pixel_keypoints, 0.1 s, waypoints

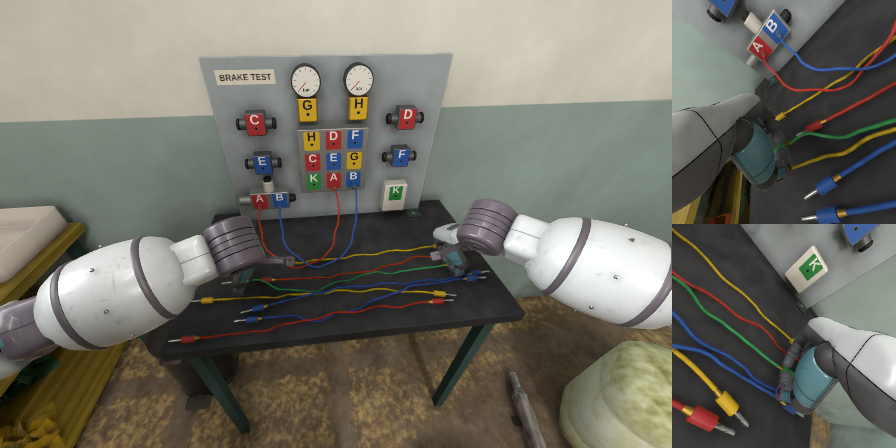R 308 111 726, 29 75 59, -12 -59 80, 0, tips 24 44 133, 27 71 135, 9 54 85. L -243 148 672, -27 80 53, 28 59 -75, 0, tips 24 -44 132, 28 -71 135, 8 -54 85. Base. Head -3 38. Camera 556, 0 -79 -62

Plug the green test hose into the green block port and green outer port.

R613506469616562471612553472t501505498i500495497m500500497 L406529460402593458402580467t501495498i501506497m500500497 B500500500
